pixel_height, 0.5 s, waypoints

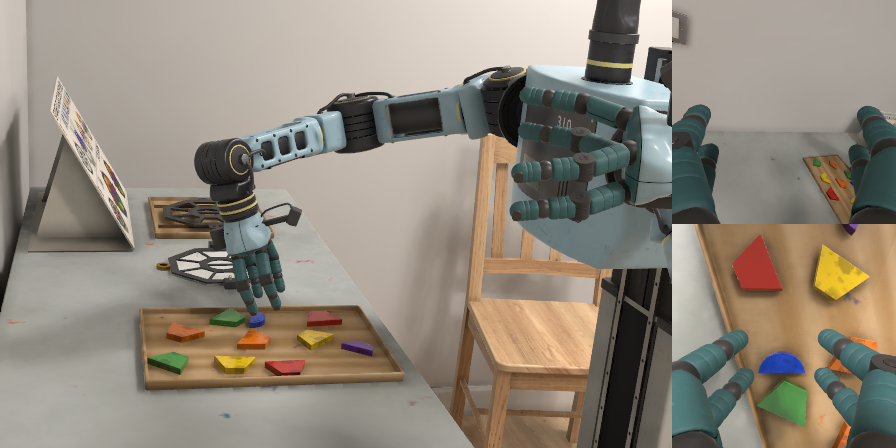R -70 531 1387, 34 94 -1, -4 0 -100, 55, tips 19 -36 131, 19 35 131, -19 35 131, -19 -34 131. L 180 158 804, -97 7 22, 18 -34 92, 112, tips 19 66 131, 19 -66 131, -19 -66 131, -19 66 131. Base. Camera 585, 2 28 96, 100 -7 0

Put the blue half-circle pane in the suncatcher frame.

R265300044500500500503t500499500i500502500m500502500r500497500 L529149427500500500500 B500499500
